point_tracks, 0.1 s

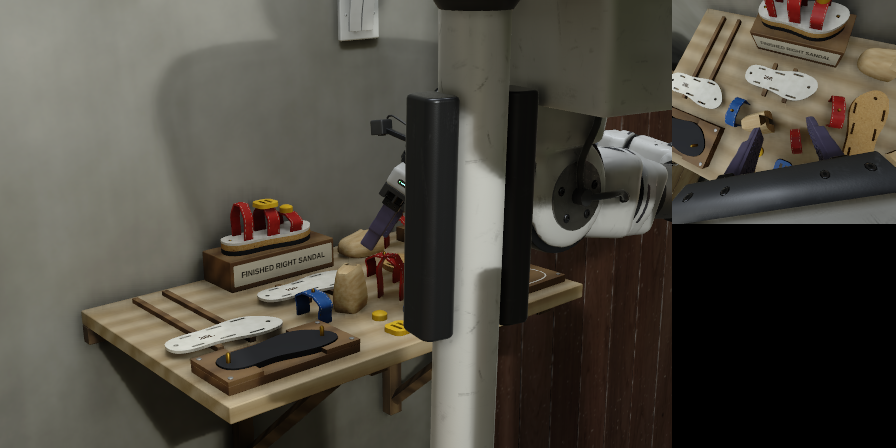R 62 14 1379, -47 78 40, 35 -25 90, 60. Base. Camera 1328, -3 -96 -27
0: (418.7, 167.0, 1.331)
1: (368.3, 240.3, 1.343)
2: (385.2, 225.8, 1.416)
base: (0.000, 0.000, 0.000)

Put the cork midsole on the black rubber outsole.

0: (430.8, 160.3, 1.359)
1: (381.7, 231.1, 1.383)
2: (405.8, 218.2, 1.449)
